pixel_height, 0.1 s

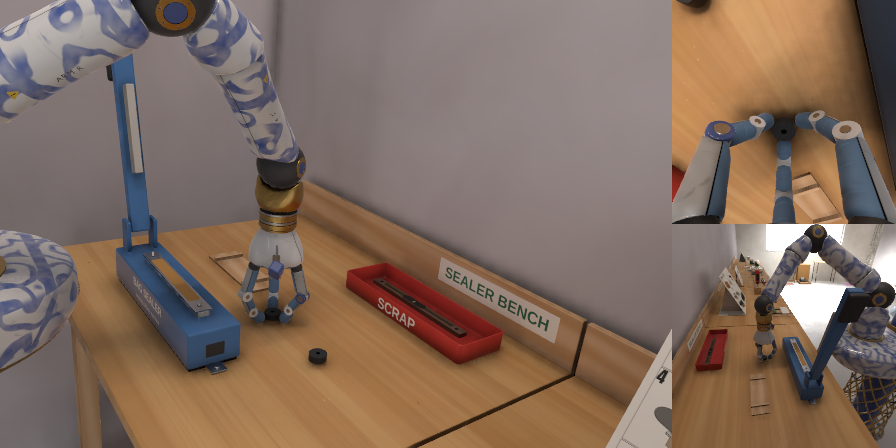R -64 475 884, 0 100 0, -91 0 42, 30, tips 0 -22 146, 20 12 146, -20 11 146. Base. Camera 490, 3 33 94, 100 -9 0

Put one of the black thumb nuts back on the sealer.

R272310015500500500492t500505500i496498500m503499500 B500500500
